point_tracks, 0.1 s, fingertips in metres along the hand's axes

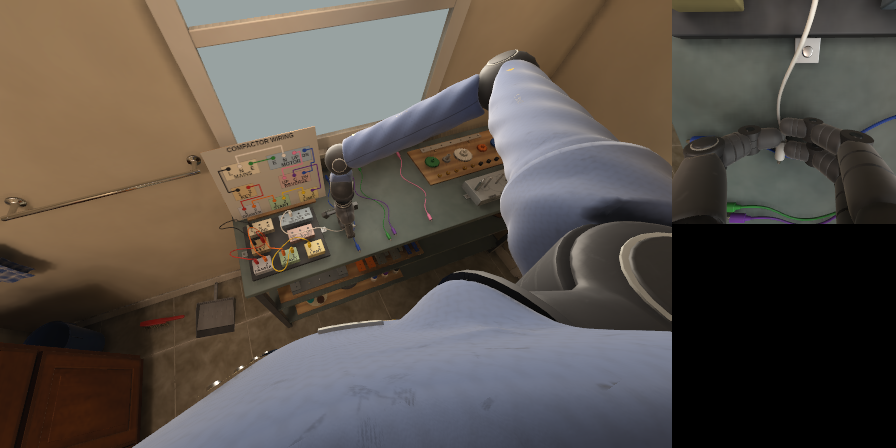R 44 14 1010, 9 50 86, -27 -82 51, 0, tips 0 -14 159, 15 4 159, -15 11 160. Base. Head -19 58. Camera 1734, 0 -52 -85
0: (343.8, 210.6, 0.907)
1: (346.3, 228.5, 1.005)
2: (344.9, 224.5, 1.015)
3 thumb: (0.000, -0.014, 0.159)
4 index: (0.015, 0.004, 0.159)
5 middle: (-0.015, 0.011, 0.160)
base: (0.000, 0.000, 0.000)
head: (-0.335, 1.017)

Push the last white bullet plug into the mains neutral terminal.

0: (343.7, 209.4, 0.900)
1: (346.3, 227.5, 0.999)
2: (344.8, 223.5, 1.009)
3 thumb: (0.000, -0.001, 0.151)
4 index: (0.015, -0.002, 0.155)
5 middle: (-0.015, -0.001, 0.154)
